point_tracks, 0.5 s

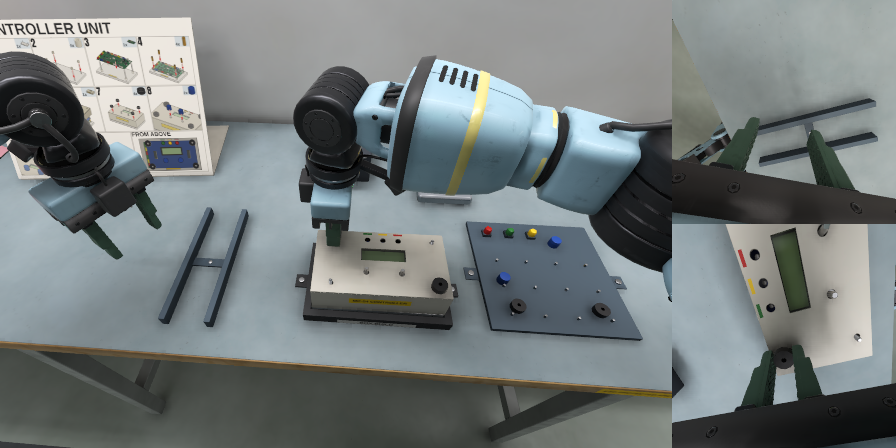R -2 12 513, 0 64 77, -9 77 -63, 20. L -294 15 478, 0 65 76, 54 -63 55, 55. Base. Head 4 50. Camera 1292, 0 -64 -77
0: (333.4, 172.3, 0.421)
1: (334.6, 220.7, 0.526)
2: (332.2, 240.9, 0.501)
10: (85.0, 169.2, 0.387)
11: (154.1, 217.3, 0.498)
12: (108.2, 251.2, 0.457)
base: (0.000, 0.000, 0.000)
head: (0.071, 0.871)

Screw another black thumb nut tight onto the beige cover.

0: (333.7, 172.2, 0.421)
1: (331.5, 217.2, 0.531)
2: (335.7, 244.9, 0.496)
10: (84.5, 169.3, 0.386)
11: (153.9, 217.3, 0.498)
12: (107.9, 251.3, 0.457)
